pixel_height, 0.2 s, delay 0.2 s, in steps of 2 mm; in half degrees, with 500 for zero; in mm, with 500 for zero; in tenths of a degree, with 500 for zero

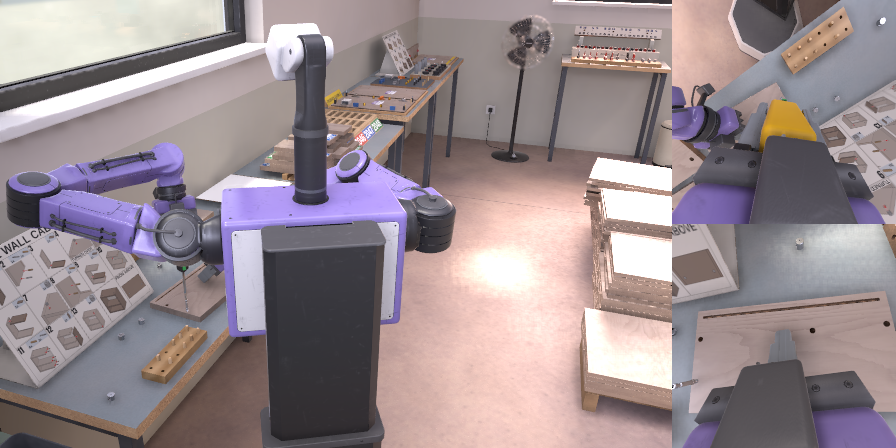R -355 827 1433, -64 73 23, 33 0 94, 0. L -369 663 1285, 12 96 -24, -89 0 -45, 46. Base. Camera 1663, 0 42 91, 100 -1 0

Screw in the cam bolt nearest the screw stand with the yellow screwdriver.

R204279413499500498500 L179250495500501500490 B500500500
